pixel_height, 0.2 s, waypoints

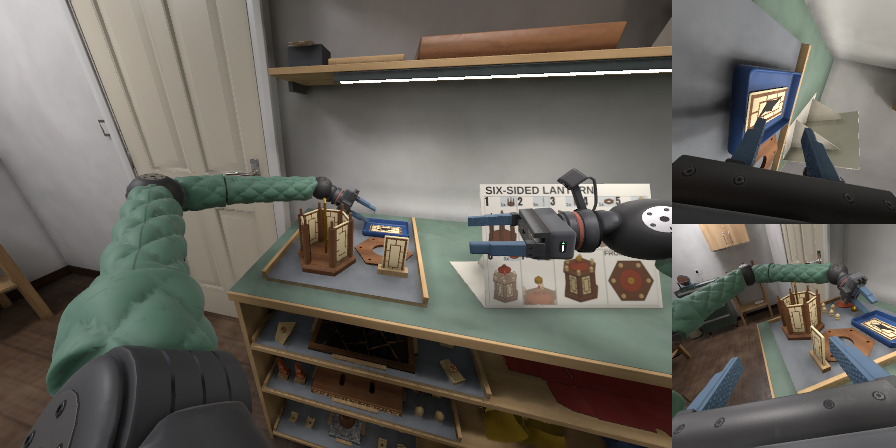R 267 202 379, -86 26 43, 45 0 89, 110. L 126 339 789, 88 43 -23, 41 -90 -11, 46. Base. Camera 419, 0 43 90, 100 0 0

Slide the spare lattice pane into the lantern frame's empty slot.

R475232217 L369211096510514506500 B500500500
